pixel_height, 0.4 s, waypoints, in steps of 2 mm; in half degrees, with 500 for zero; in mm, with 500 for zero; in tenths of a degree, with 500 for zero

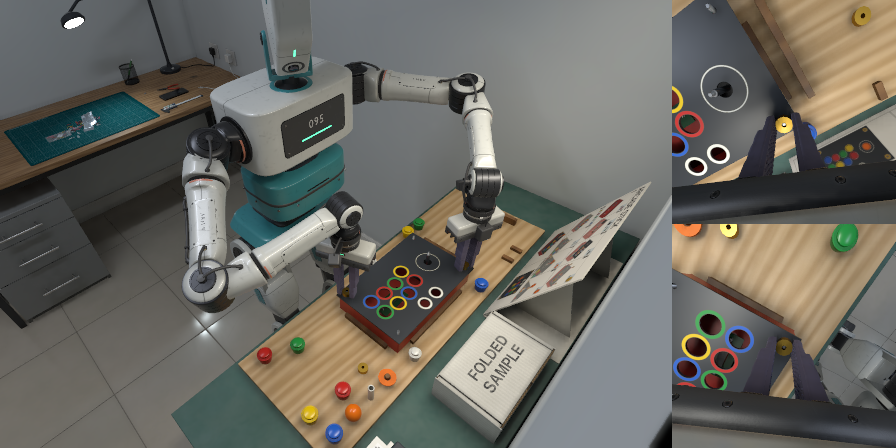R -5 794 639, 0 100 1, -91 0 41, 22. L 301 795 716, 0 100 0, 92 0 38, 22. Base. Camera 1681, -3 67 74, 100 4 0

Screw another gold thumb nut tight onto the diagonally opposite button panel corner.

R346289443499508501515 L464262443499508500515 B500500500
